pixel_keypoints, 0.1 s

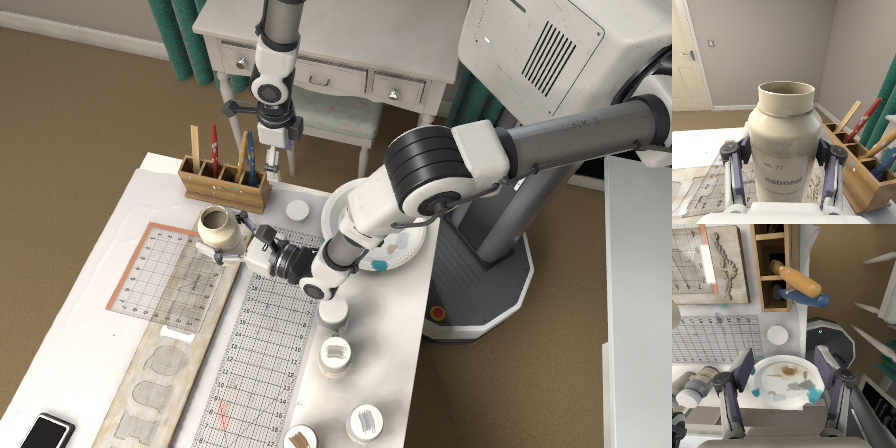R -114 -129 973, -4 52 85, 24 -82 51, 76. L -223 11 868, -91 -37 17, 40 -81 43, 66. Camera 961, 3 -46 -89

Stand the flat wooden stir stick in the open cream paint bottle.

R426300475423396473438345477 L436544499389483497367533502
